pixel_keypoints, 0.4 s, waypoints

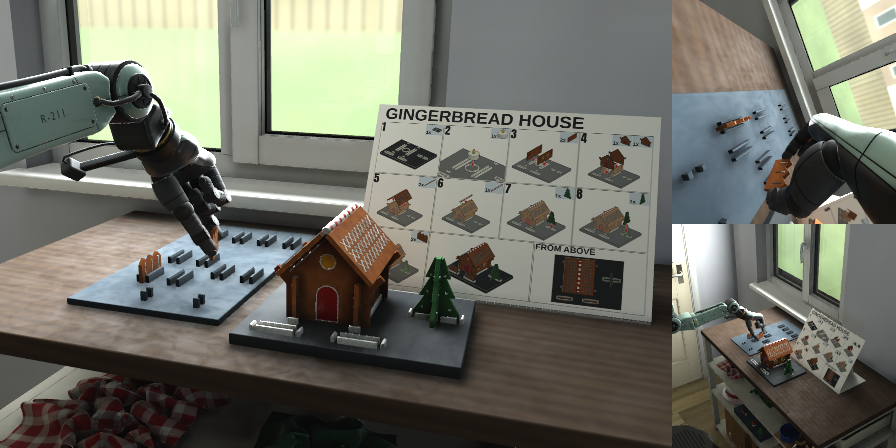R -182 18 934, 43 86 27, -4 -28 96, 31, tips 19 22 149, 20 91 150, 8 54 76, -13 51 67. Base. Camera 351, 2 -96 -26

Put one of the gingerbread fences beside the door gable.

R352442347402563390392551373t501510499i501490499m500500500r500499501 B500500500
